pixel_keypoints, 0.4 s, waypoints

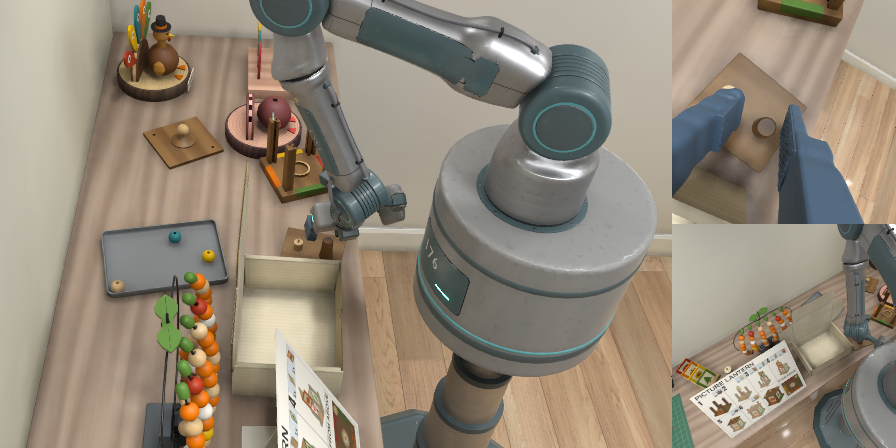R -3 8 1614, -16 21 96, 97 -15 19, 37. Base. Camera 1218, 10 -71 -70

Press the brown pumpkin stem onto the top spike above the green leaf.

R506498510 B500500500
